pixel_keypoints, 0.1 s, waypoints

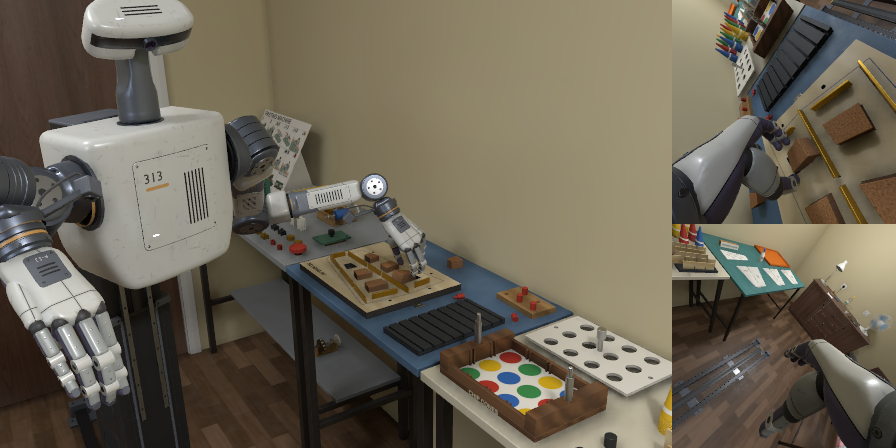R -271 157 731, 5 94 34, 76 18 -62, 96, tips 15 -12 123, 21 106 124, 4 106 125, -13 107 122, -28 104 102. L 186 108 1733, 22 79 57, -57 -36 73, 45, tips 15 -17 124, 24 -77 125, 6 -77 125, -10 -40 66, -22 -40 59. Base. Camera 751, -5 -94 -34

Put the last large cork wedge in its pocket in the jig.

R231563500 L563502500563550499579566499t501500500i500500500m500500500r500499501l500501501 B500500500
